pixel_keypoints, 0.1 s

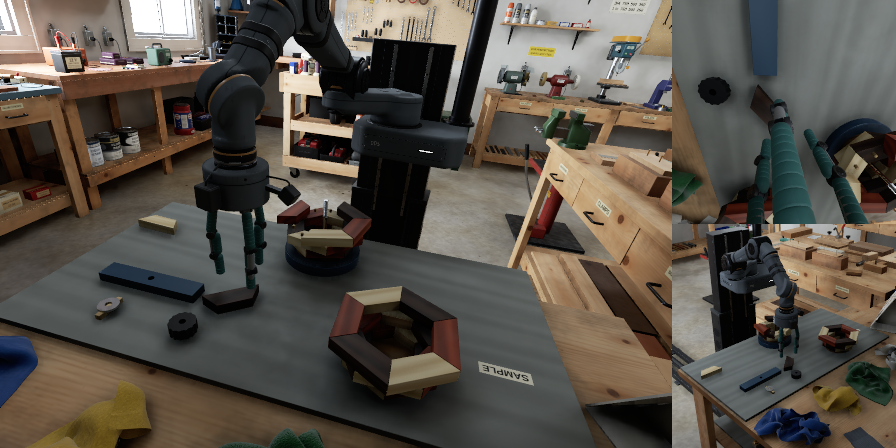R -168 80 639, -7 88 48, -50 -44 75, 68. Base. Camera 459, 8 -88 -47

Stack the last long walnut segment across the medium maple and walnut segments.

R393496496403605492392564497
